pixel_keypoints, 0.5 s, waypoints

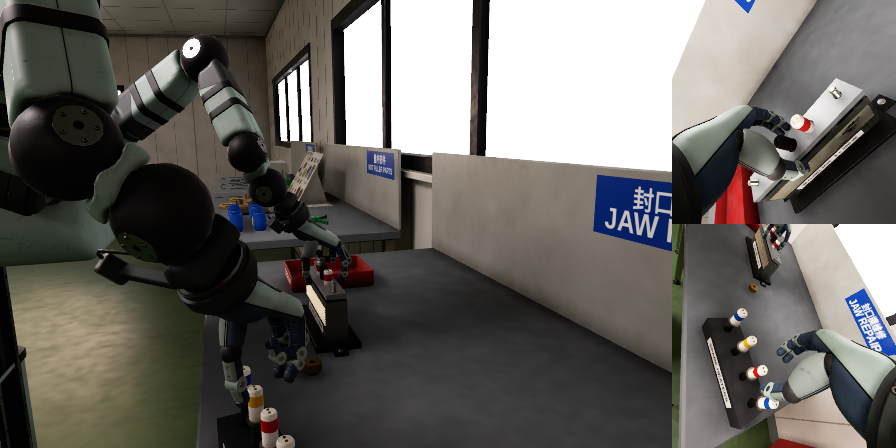R -67 147 472, 4 98 19, 60 -17 78, 42, tips 13 12 105, 20 66 105, 5 66 105, -8 34 56. L -20 102 951, 3 98 20, -97 8 -21, 49, tips 13 -8 105, 20 -70 105, 5 -70 105, -8 -33 55. Base. Camera 1231, -3 -98 -18

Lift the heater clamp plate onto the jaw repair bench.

R419547501402754497452710505t500499500i500500500m500501500r500500499 L487488500473582500504578499t500495500i500505500m500505500r500500500 B500500500
